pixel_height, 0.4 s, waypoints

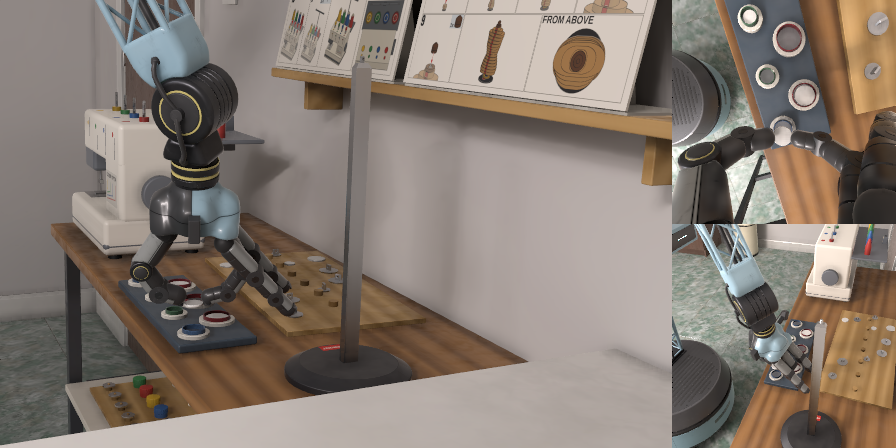R -174 357 1157, -4 97 25, 99 0 13, 18, tips 0 -23 158, 30 119 162, 0 18 160, -30 121 160. Camera 418, 1 21 98, 100 -4 0

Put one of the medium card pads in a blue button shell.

R194305054500500500497t500501500i500503497m500499500r500499501
